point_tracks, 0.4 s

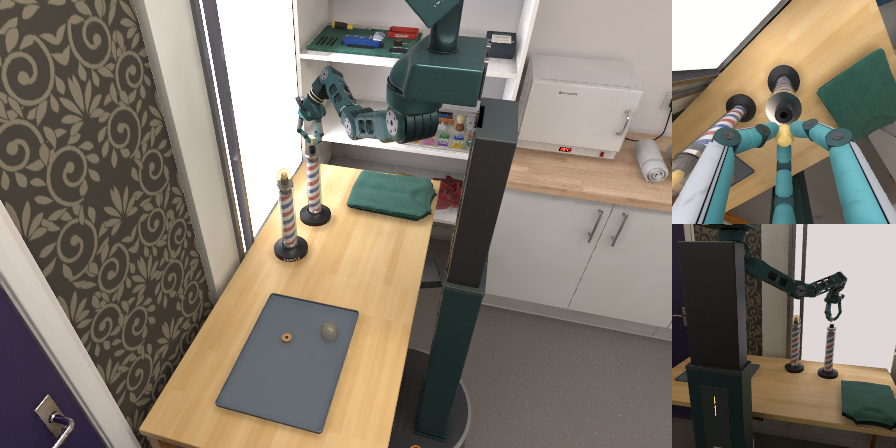R -84 -316 1782, 1 77 64, 99 -7 7, 17, tips 0 -16 152, 15 8 152, -15 9 152. Base. Camera 1271, -1 -77 -64
0: (311.0, 108.2, 1.705)
1: (307.5, 138.3, 1.781)
2: (317.3, 137.7, 1.783)
3: (0.000, -0.016, 0.152)
4: (0.015, 0.008, 0.152)
5: (-0.015, 0.009, 0.152)
base: (0.000, 0.000, 0.000)

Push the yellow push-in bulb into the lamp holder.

0: (310.5, 108.6, 1.708)
1: (309.0, 138.5, 1.784)
2: (314.9, 138.1, 1.786)
3: (0.000, -0.001, 0.144)
4: (-0.006, -0.003, 0.139)
5: (0.005, -0.001, 0.140)
